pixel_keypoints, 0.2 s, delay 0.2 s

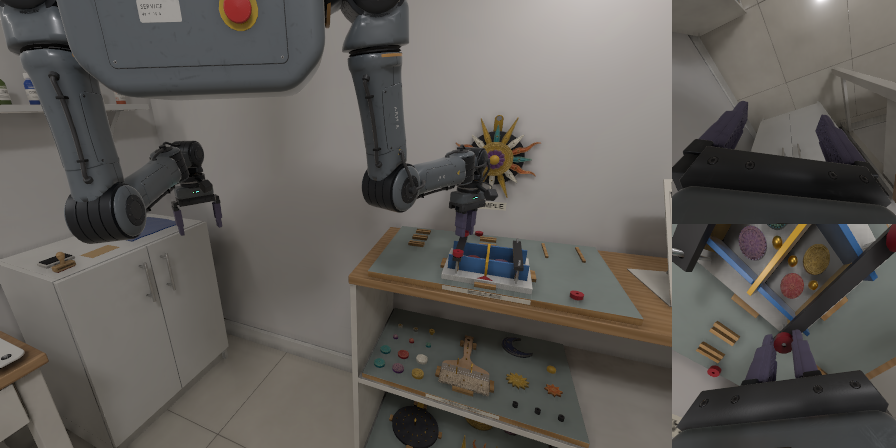R 382 21 970, 4 94 33, -88 19 -43, 25. L -395 7 953, 4 94 33, -82 22 -52, 94. Base. Camera 456, -4 -94 -33

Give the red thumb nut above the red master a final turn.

R630450499630509488623509511 L357442500 B500500500
